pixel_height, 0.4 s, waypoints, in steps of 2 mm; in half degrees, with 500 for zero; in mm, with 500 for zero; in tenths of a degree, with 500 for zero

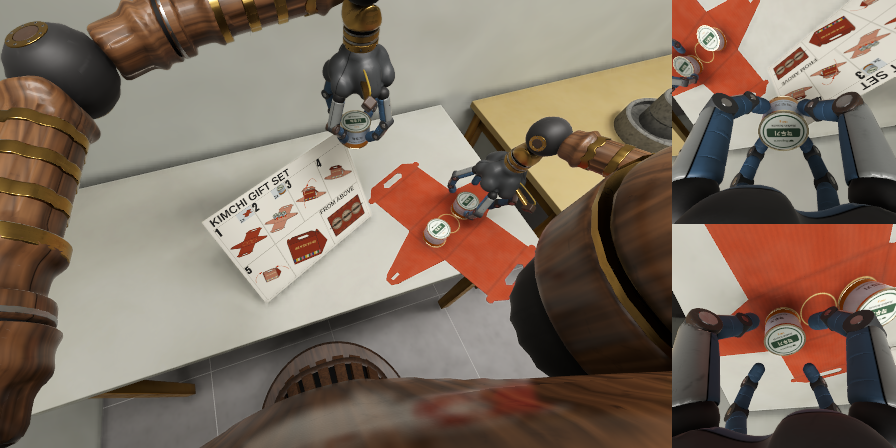R 406 745 514, -16 98 13, -91 -19 36, 100, tips 0 -60 179, 59 0 178, 0 60 179, -59 0 179. L 41 475 519, 0 100 0, -62 0 -78, 61, tips 0 39 178, 40 1 178, 0 -41 178, -40 1 178. Base. Camera 1622, 0 87 49, 100 0 0

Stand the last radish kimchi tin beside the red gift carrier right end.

R475174459482541486501t500500500i500500500m500500500r499500500 L355124573500500500485t500479491i469501485m500530487r531500486 B500500500
